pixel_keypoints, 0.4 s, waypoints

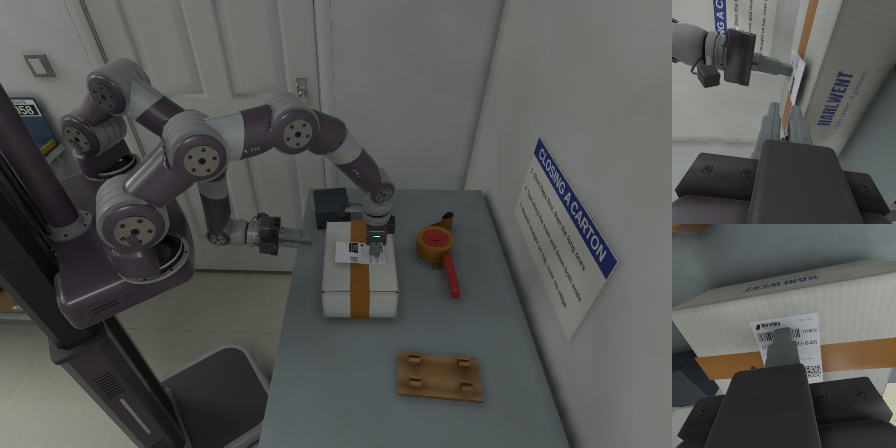R 102 69 1055, 4 69 72, -3 72 -69, 0. L -75 41 1049, 99 11 6, -12 75 65, 13. Base. Camera 868, -4 -75 -66

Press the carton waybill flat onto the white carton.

R534486495532529495532538495 L426514501471529501472515501
